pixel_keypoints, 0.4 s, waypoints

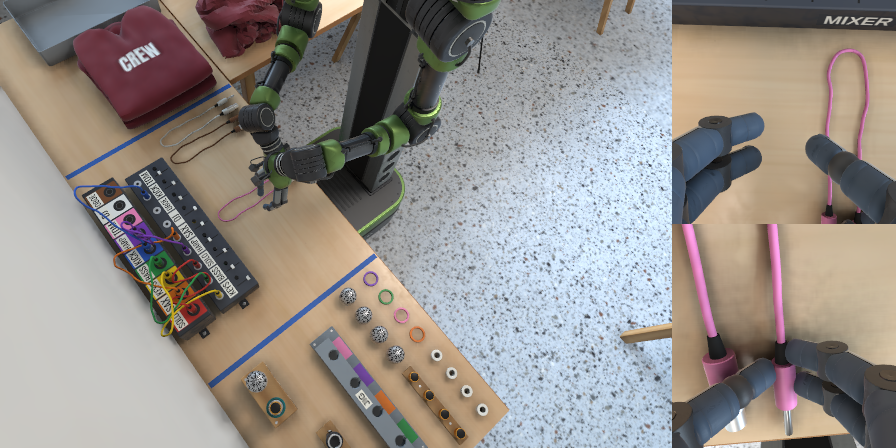R -178 -161 1387, -5 30 95, -62 -76 21, 7, tips 0 -13 144, 12 9 146, -12 12 146. L -191 -71 1210, -39 55 74, -59 -76 26, 26, tips 0 22 146, 12 -21 146, -12 -21 147. Base. Camera 2020, 9 -35 -93

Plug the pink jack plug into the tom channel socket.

R435381469439413472436407471t500517492i500485494m500485493 L442417500424448502435470500t500500500i500500500m500500500 B500500500
